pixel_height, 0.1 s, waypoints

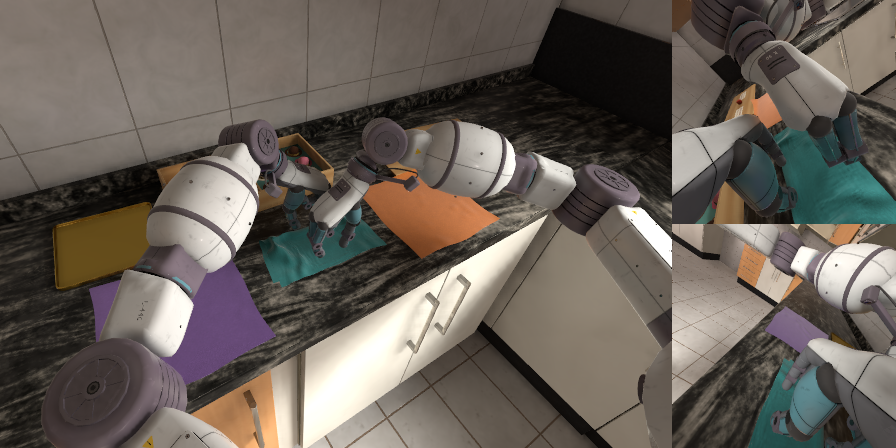R 35 613 563, 0 100 0, -85 0 -53, 22, tips 21 29 153, 22 88 154, 9 54 93. L -24 612 645, 0 100 1, -85 0 -53, 22, tips 22 -29 153, 23 -87 155, 8 -54 93. Base. Camera 662, 5 70 72, 100 -7 0

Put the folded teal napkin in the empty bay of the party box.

R331246044500500500501t500500500i499500500m500500500 L306219045500500500501t500500500i500500500m500500499 B501500500
